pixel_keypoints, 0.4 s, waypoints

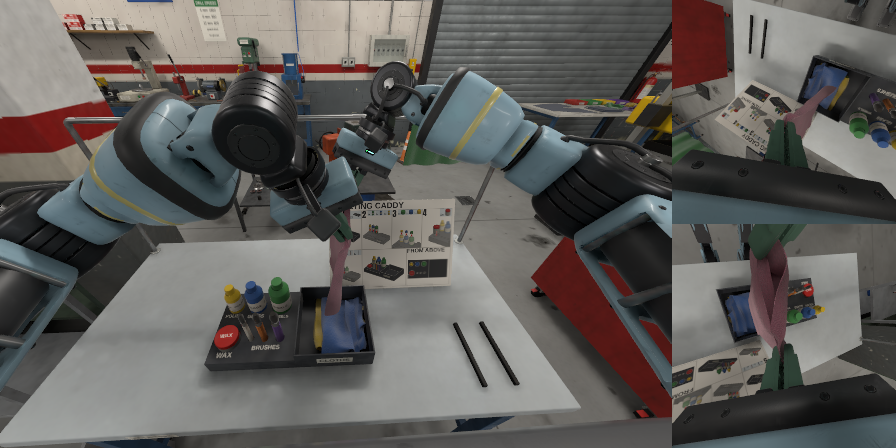R 15 -56 468, -41 80 44, -91 -30 -30, 3. L 11 14 369, 40 52 76, -90 37 22, 3. Base. Camera 1454, 0 -79 -62

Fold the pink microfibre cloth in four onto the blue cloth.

R537402545522481545514480551 L505472570516539559530532562
